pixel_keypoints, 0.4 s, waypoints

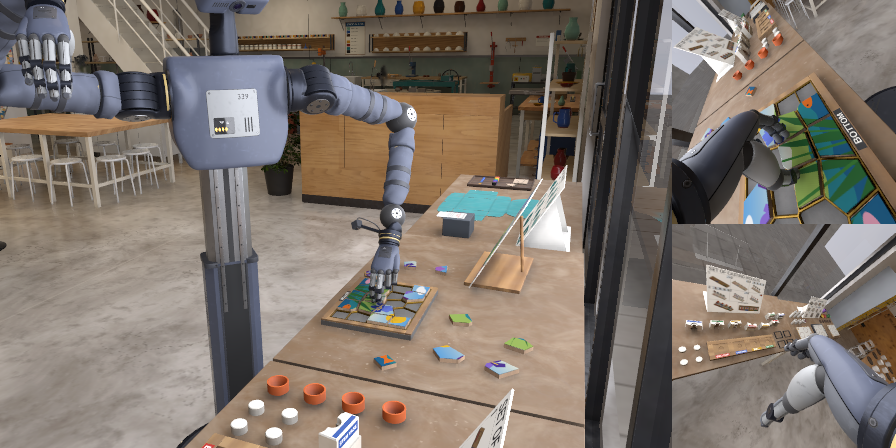R -445 -221 934, 1 96 29, 35 27 -90, 96, tips 15 -12 123, 21 106 124, 4 106 125, -13 107 122, -28 104 102. L 120 194 1589, 1 95 30, 27 -29 92, 50, tips 15 -15 125, 24 -80 126, 6 -79 126, -10 -41 60, -22 -40 55. Camera 696, -1 -96 -29

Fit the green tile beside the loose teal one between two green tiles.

R218182500 L549535502552587505547603500t500500500i500501500m500500500r500500502l501500502
